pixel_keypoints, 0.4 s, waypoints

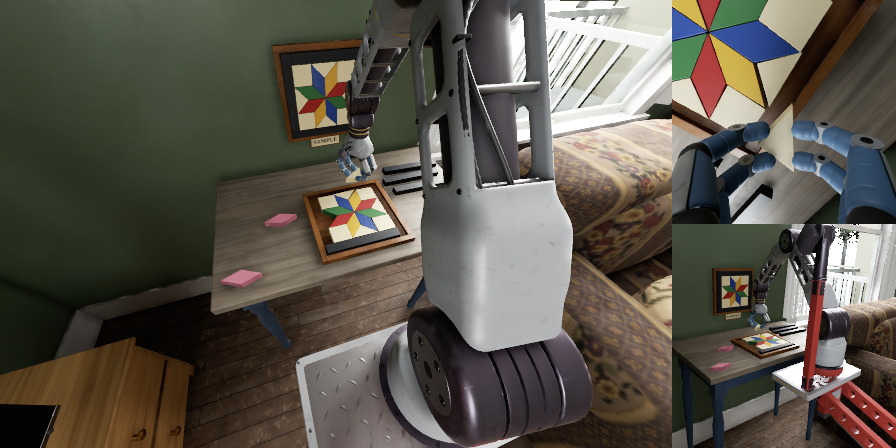R 66 -166 768, 0 64 77, -79 -47 39, 21, tips 18 -21 131, 18 15 130, -18 16 130, -18 -17 131. Camera 541, 0 -64 -76

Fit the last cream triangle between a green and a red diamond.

R503408398506457420498456401t500514492i500482490m500482489r500521485
